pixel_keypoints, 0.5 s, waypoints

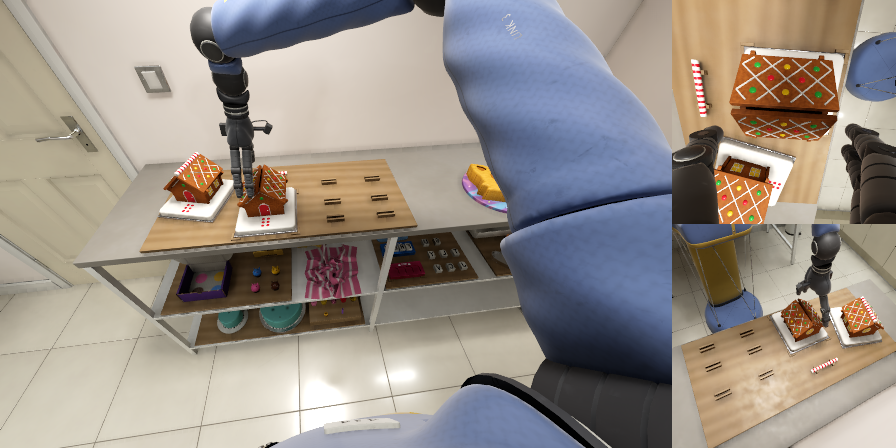R -272 -158 772, -9 70 70, 13 71 -69, 152, tips 0 -92 177, 15 90 178, -15 90 178. Base. Camera 613, 0 -70 -72

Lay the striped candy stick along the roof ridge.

R405334499415377486409411515t500518500i500476500m500478500 B500500500
